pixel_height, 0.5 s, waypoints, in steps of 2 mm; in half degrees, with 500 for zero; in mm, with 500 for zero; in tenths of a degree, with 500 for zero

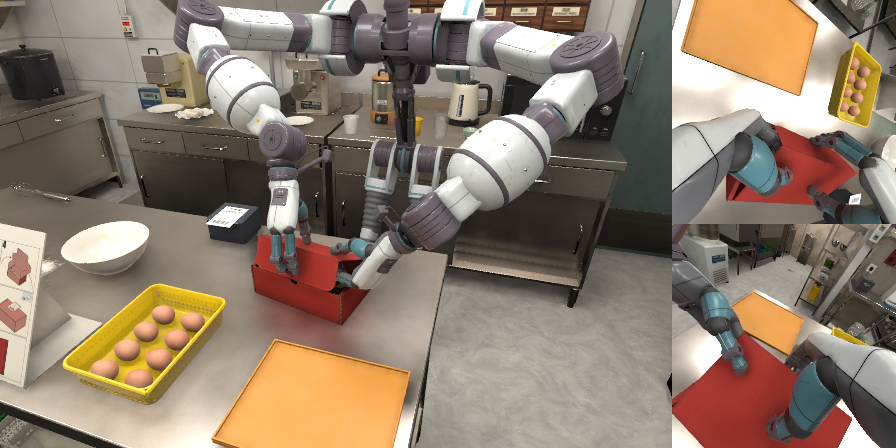R -96 533 823, 18 98 11, -28 16 -95, 79, tips 21 8 153, 30 109 154, 6 106 154. L -13 528 791, -65 23 73, 19 -88 45, 2, tips 21 -46 152, 30 -69 154, 6 -68 154. Base. Camera 1464, -1 49 87, 100 2 0

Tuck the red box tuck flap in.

R301250464500508500485t501506501i500495500m500498500 L333258467503499501498t503477491i500514494m500511493 B500500500
